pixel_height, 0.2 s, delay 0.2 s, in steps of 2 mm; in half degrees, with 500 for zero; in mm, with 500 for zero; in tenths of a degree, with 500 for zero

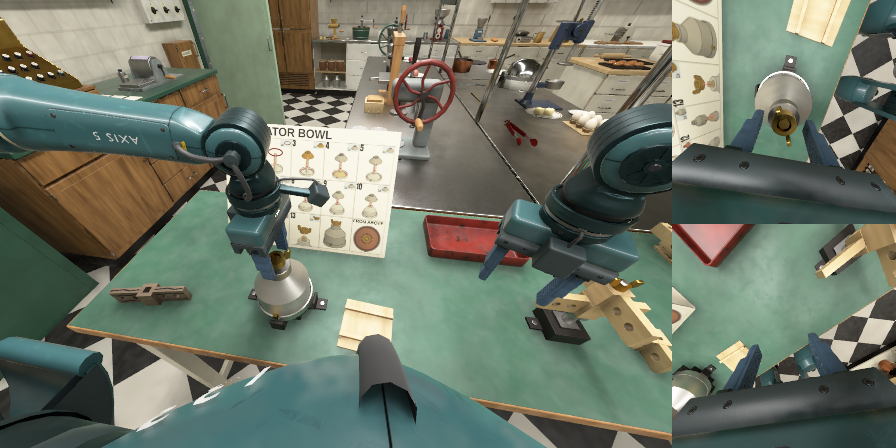R 263 300 187, 0 100 -1, 83 0 -56, 66. L -106 324 252, 1 100 -1, -18 0 -98, 56. Base. Camera 1355, 0 69 72, 100 0 0

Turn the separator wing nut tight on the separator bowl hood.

R513282527 L275256515500513500444 B500500500
